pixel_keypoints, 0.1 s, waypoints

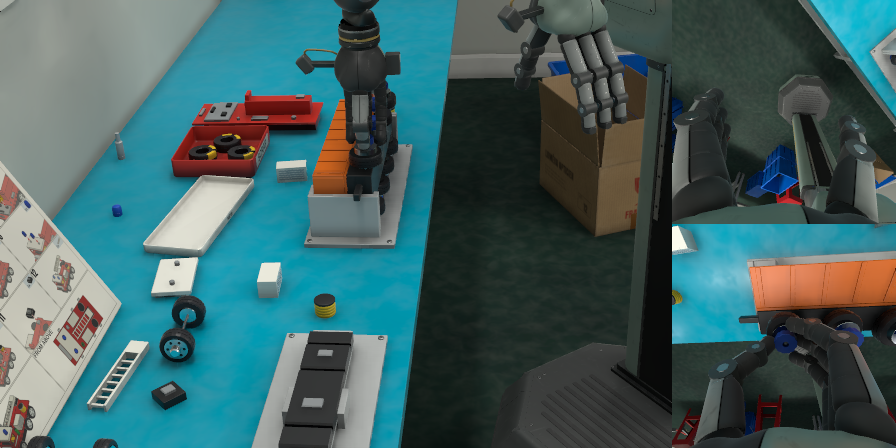R 44 -132 1571, 6 88 48, 11 -48 87, 22, tips 0 -18 144, 23 11 145, 0 21 147, -23 12 145. L 271 -153 1245, 7 87 49, -49 -39 78, 126, tips 0 76 145, 23 -74 147, 0 -74 147, -23 -74 147. Base. Camera 808, -7 -87 -49

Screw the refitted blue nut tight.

R522257501520374507533364494t500508497i500500500m500491498r500502501 L726162501684282500764336500 B500500500
